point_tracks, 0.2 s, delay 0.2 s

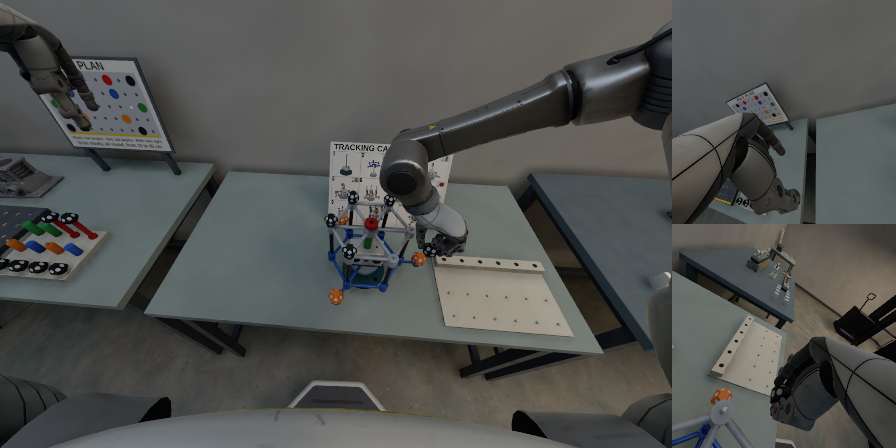R 225 52 548, 1 64 77, 95 24 -21, 23, tips 15 28 134, 26 66 135, 7 70 135, -11 46 60. L -403 -183 379, 0 64 77, 47 68 -57, 35, tips 13 -16 134, 16 -87 136, 7 -47 80, -11 -43 71. Base. Camera 1486, 0 -64 -77
0: (450.9, 210.5, 0.455)
1: (422.1, 243.0, 0.552)
2: (441.3, 247.8, 0.543)
3: (0.015, 0.028, 0.134)
4: (0.026, 0.066, 0.135)
5: (0.007, 0.070, 0.135)
6: (-0.011, 0.046, 0.060)
10: (5.7, 10.5, 0.287)
11: (83.2, 117.0, 0.364)
12: (87.8, 103.1, 0.395)
13: (0.013, -0.016, 0.134)
14: (0.016, -0.087, 0.136)
15: (0.007, -0.047, 0.080)
16: (-0.011, -0.043, 0.071)
base: (0.000, 0.000, 0.000)

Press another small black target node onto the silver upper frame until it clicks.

0: (417.3, 203.3, 0.428)
1: (396.3, 239.6, 0.523)
2: (409.1, 243.3, 0.517)
3: (0.016, 0.043, 0.131)
4: (0.024, 0.059, 0.133)
5: (0.007, 0.063, 0.133)
10: (5.7, 10.6, 0.287)
11: (83.3, 117.0, 0.364)
12: (87.9, 103.1, 0.395)
13: (0.013, -0.015, 0.134)
16: (-0.011, -0.044, 0.071)
